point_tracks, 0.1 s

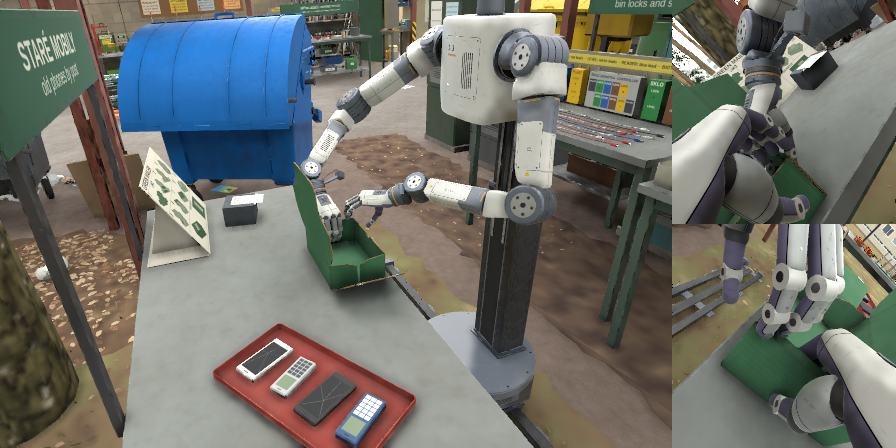R -6 39 1423, 12 94 33, 43 25 -87, 4, tips 15 40 123, 21 60 125, 4 59 125, -13 57 123, -28 58 109. L 75 -17 1409, -41 75 52, 87 50 -3, 52, tips 15 -13 124, 21 -80 125, 4 -82 125, -13 -81 121, -27 -83 109. Base. Camera 1499, -6 -89 -45
0: (328.6, 199.3, 1.383)
1: (331.7, 234.1, 1.433)
2: (334.9, 236.1, 1.412)
3: (0.015, 0.040, 0.123)
4: (0.021, 0.060, 0.125)
5: (0.004, 0.059, 0.125)
6: (-0.013, 0.057, 0.123)
7: (-0.028, 0.058, 0.109)
10: (375.9, 187.7, 1.346)
11: (368.6, 223.3, 1.408)
12: (348.7, 212.0, 1.410)
13: (0.015, -0.013, 0.124)
14: (0.021, -0.080, 0.125)
15: (0.004, -0.082, 0.125)
16: (-0.013, -0.081, 0.121)
17: (-0.027, -0.083, 0.109)
base: (0.000, 0.000, 0.000)

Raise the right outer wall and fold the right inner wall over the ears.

0: (328.5, 198.6, 1.382)
1: (332.0, 233.6, 1.431)
2: (334.7, 235.3, 1.413)
3: (0.012, 0.048, 0.120)
4: (0.021, 0.053, 0.123)
5: (0.005, 0.058, 0.125)
6: (-0.013, 0.055, 0.122)
10: (375.8, 191.6, 1.350)
11: (369.0, 227.0, 1.411)
12: (349.2, 216.2, 1.414)
13: (0.015, -0.014, 0.124)
14: (0.020, -0.080, 0.125)
15: (0.004, -0.081, 0.127)
